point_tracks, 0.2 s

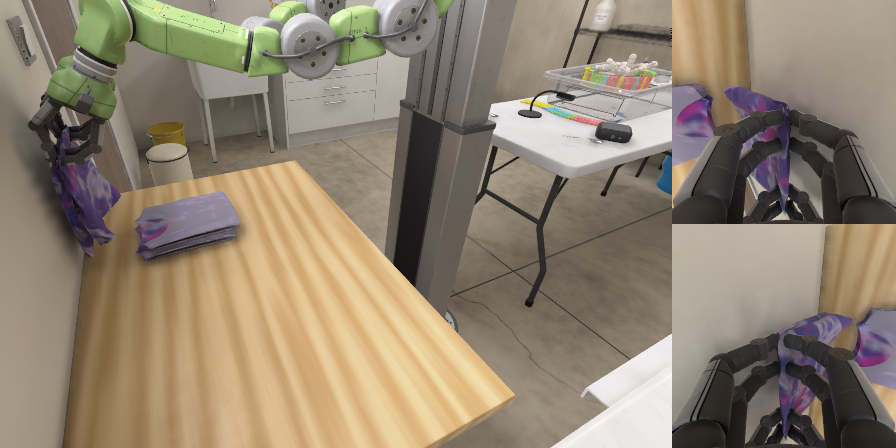R -532 -183 724, -52 82 25, 73 27 63, 1, tips 18 -11 145, 18 7 142, -18 8 143, -18 -11 145. L -476 -121 635, -52 82 25, -73 -27 -63, 1, tips 18 10 145, 18 -7 143, -18 -8 143, -18 11 145. Base. Camera 518, 1 -82 -57
0: (87.3, 74.7, 0.694)
1: (59.3, 128.0, 0.717)
2: (72.2, 132.7, 0.730)
3: (0.018, -0.011, 0.145)
4: (0.018, 0.007, 0.142)
5: (-0.018, 0.008, 0.143)
6: (-0.018, -0.011, 0.145)
10: (84.4, 90.4, 0.605)
11: (52.9, 151.0, 0.628)
12: (67.5, 155.7, 0.641)
13: (0.018, 0.010, 0.145)
14: (0.018, -0.007, 0.143)
15: (-0.018, -0.008, 0.143)
16: (-0.018, 0.011, 0.145)
base: (0.000, 0.000, 0.000)

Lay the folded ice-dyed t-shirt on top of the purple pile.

0: (88.1, 78.5, 0.697)
1: (60.4, 131.4, 0.720)
2: (72.6, 135.8, 0.733)
3: (0.018, 0.012, 0.131)
4: (0.018, -0.021, 0.126)
5: (-0.018, -0.021, 0.124)
6: (-0.018, 0.024, 0.123)
10: (84.8, 94.2, 0.608)
11: (53.6, 154.3, 0.631)
12: (67.4, 158.7, 0.644)
13: (0.018, -0.012, 0.132)
14: (0.018, 0.023, 0.125)
15: (-0.018, 0.022, 0.124)
16: (-0.018, -0.023, 0.124)
